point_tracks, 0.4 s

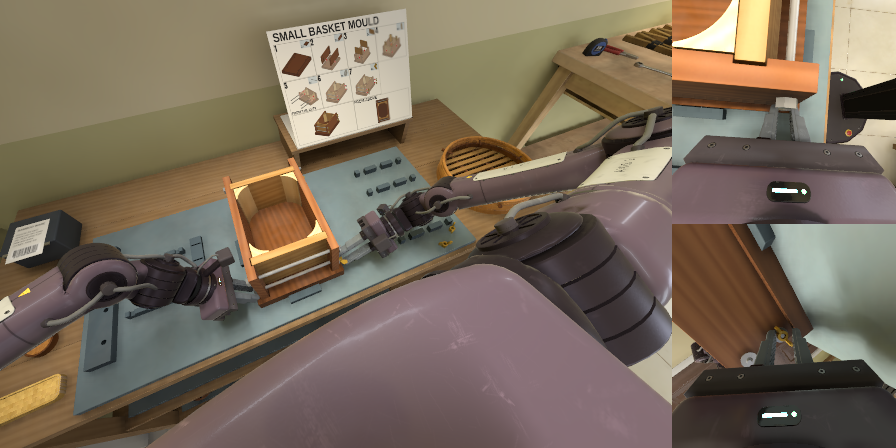R 22 78 632, -83 54 14, 53 66 54, 23. L -194 158 580, 46 32 83, 40 76 -51, 16. Base. Head -35 56. Camera 639, 0 -56 -83
0: (385.0, 228.4, 0.615)
1: (339.6, 249.2, 0.621)
2: (348.3, 259.3, 0.644)
10: (203.9, 286.3, 0.480)
11: (252.3, 299.1, 0.570)
12: (248.6, 285.0, 0.589)
base: (0.000, 0.000, 0.000)
head: (-0.608, 0.975)

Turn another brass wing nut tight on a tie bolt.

0: (383.3, 227.3, 0.607)
1: (339.2, 247.6, 0.640)
2: (347.7, 261.9, 0.626)
10: (204.0, 286.7, 0.480)
11: (251.6, 296.1, 0.575)
12: (249.5, 288.2, 0.585)
head: (-0.605, 0.975)
